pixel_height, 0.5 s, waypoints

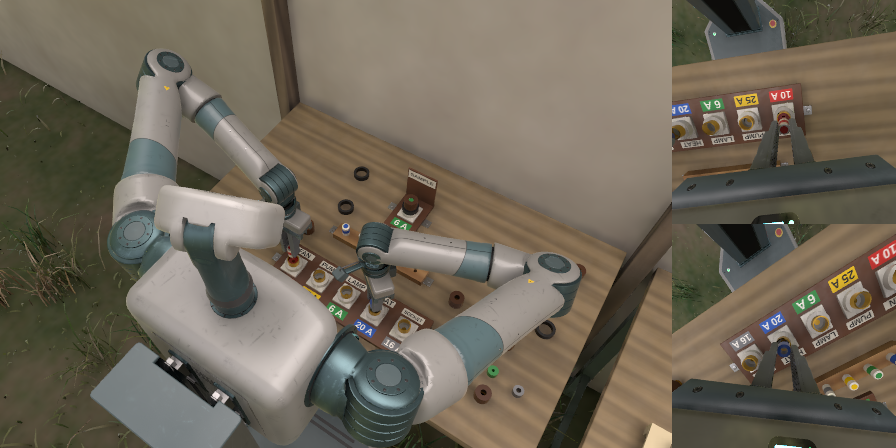R 41 1212 616, 1 100 0, -27 0 96, 24. L -168 1194 760, 0 100 -1, -83 1 56, 20. Base. Camera 1292, -4 82 57, 100 4 0

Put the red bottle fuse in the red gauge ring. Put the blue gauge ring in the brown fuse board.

R374301077500500500476 L291248097500500500480 B500500500
